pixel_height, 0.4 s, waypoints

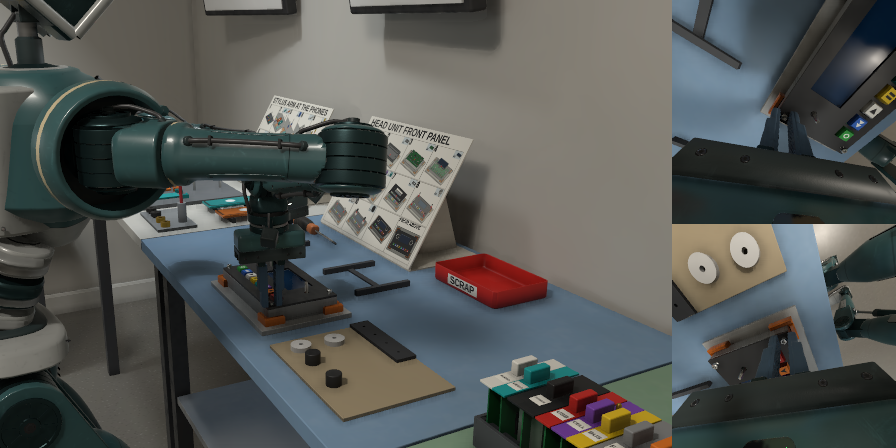R -111 455 1140, 0 100 0, -95 0 -32, 13. L -110 454 1378, 0 100 0, -69 0 -73, 13. Base. Camera 507, 0 27 96, 100 0 0

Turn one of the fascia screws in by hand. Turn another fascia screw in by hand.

R270297052500500500487 L281253053500500500487 B500500500
